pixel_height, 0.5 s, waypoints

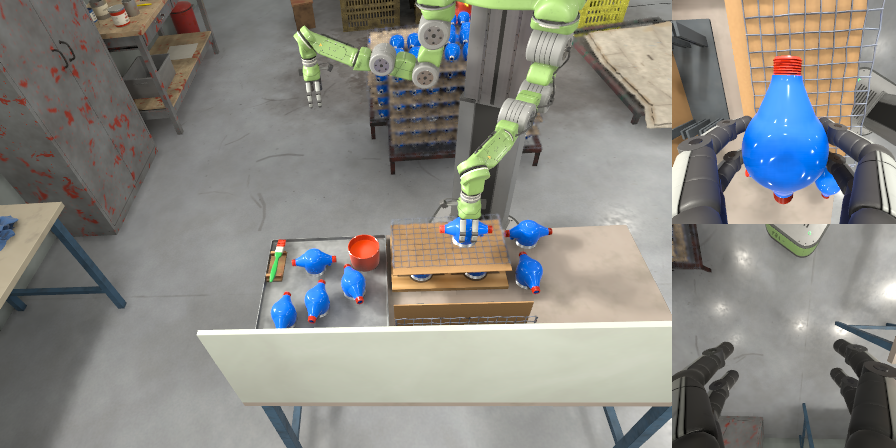R -215 1054 1737, 0 100 0, 1 0 -100, 111, tips 19 -64 146, 18 64 147, -18 64 147, -18 -64 147. L 286 1171 1021, 0 100 0, 11 0 99, 70, tips 19 44 146, 18 -42 146, -18 -41 146, -18 43 146. Base. Camera 1396, -9 73 68, 99 12 0

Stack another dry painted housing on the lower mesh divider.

R315095341500500500501t500499500i500501500m500500500r500501500 L422212221500493500485t500464491i500552480m500552479r500446479 B500500500
